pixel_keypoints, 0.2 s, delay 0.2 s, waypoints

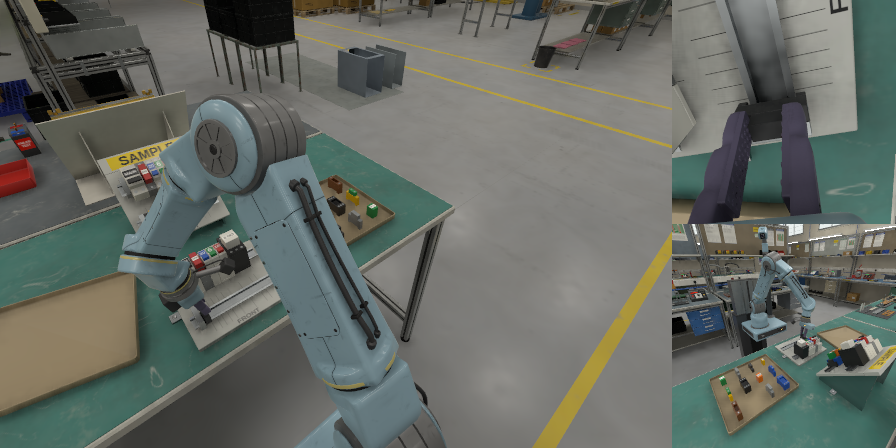R -282 179 695, 17 65 74, 64 50 -58, 21. Base. Camera 653, 0 -75 -66

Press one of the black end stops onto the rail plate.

R339584507365620502372635509 B500500500
